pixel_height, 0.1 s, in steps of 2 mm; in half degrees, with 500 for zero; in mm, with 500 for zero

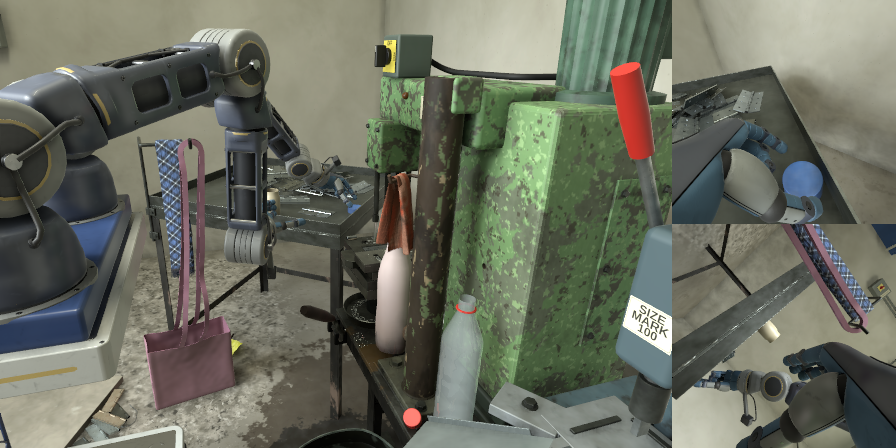R -112 355 984, 68 4 73, -73 0 68, 81, tips 13 -11 103, 18 89 104, 4 90 105, -10 90 102. L 50 410 1283, 63 76 -14, -23 0 -97, 38, tips 13 -4 104, 13 -74 105, 5 -37 62, -9 -34 55. Camera 1066, 0 35 94, 100 -1 0

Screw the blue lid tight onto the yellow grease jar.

R286216355t500499500i500501500m500500500r500500501 L353204320500500500501t500500500i500499500m500500500r500500500
